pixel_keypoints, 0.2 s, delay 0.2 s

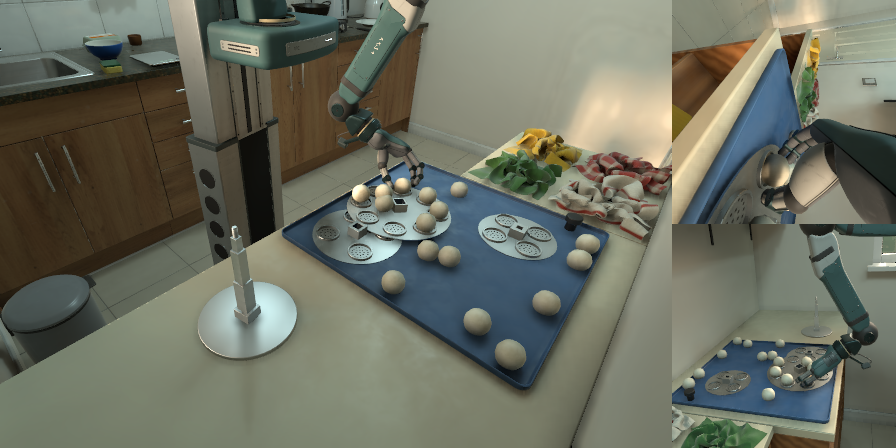R 164 -102 936, 21 97 -13, 95 -16 28, 48, tips 14 15 124, 22 78 125, 4 79 125. Base. Camera 494, 3 -81 -59

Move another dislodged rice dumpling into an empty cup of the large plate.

R555358486551431486579425488t501500500i500500500m500500500 B500500500
